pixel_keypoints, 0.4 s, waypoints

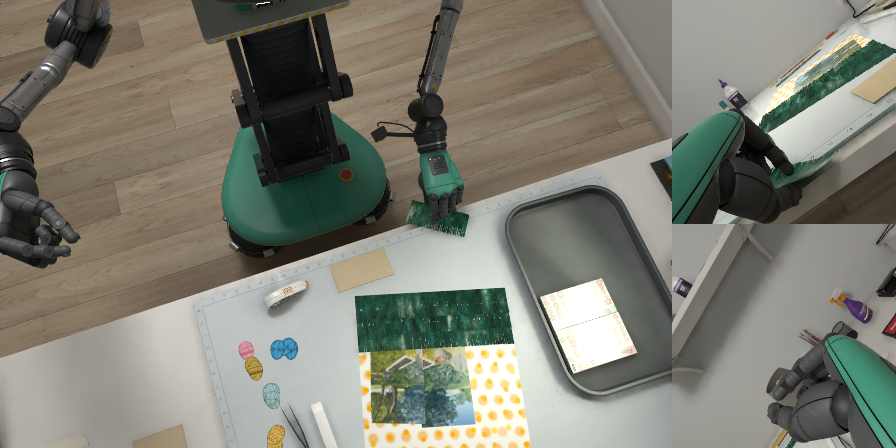R -340 24 653, 93 32 -19, -37 89 -26, 0, tips 15 37 124, 17 56 126, 6 43 75, -10 40 66, -22 39 60. L 203 -17 1096, 10 73 68, -19 -65 73, 2, tips 15 -33 124, 16 -57 126, 6 -43 75, -10 -40 66, -21 -39 60. Camera 1048, 0 -33 -94

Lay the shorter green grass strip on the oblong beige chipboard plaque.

R155482500t500500500m500500500r500500499l500500500 L596416496594481494597488498t499492500i500500500m500500500l501500500
